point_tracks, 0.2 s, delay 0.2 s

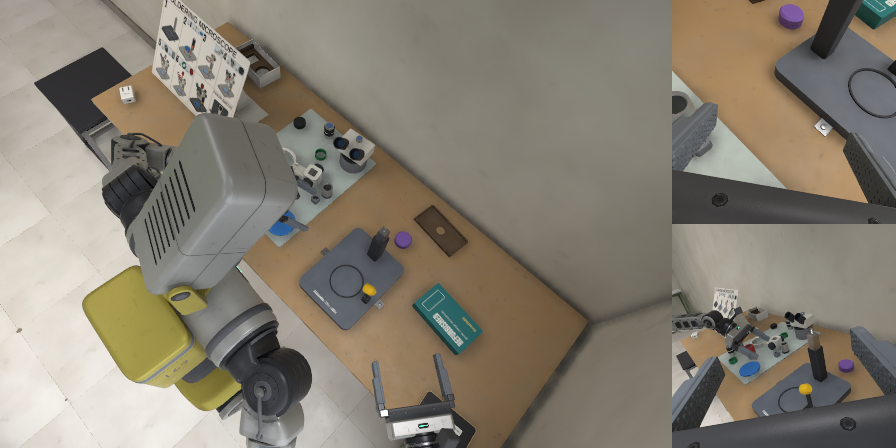R 134 265 784, -13 -87 48, 99 -8 12, 110. L -80 -43 1184, 73 41 55, -17 88 -43, 110. Base. Camera 1170, 7 -43 -90
0: (420.7, 434.2, 0.727)
1: (372.5, 367.7, 0.776)
2: (439.2, 359.3, 0.792)
10: (272.8, 188.8, 1.118)
11: (302.1, 228.3, 1.156)
12: (311.4, 188.7, 1.212)
base: (0.000, 0.000, 0.000)

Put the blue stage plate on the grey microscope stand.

0: (420.9, 434.2, 0.726)
1: (372.7, 367.7, 0.776)
2: (439.4, 359.4, 0.792)
10: (248.0, 191.7, 1.101)
11: (279.1, 228.1, 1.162)
12: (279.8, 187.8, 1.218)
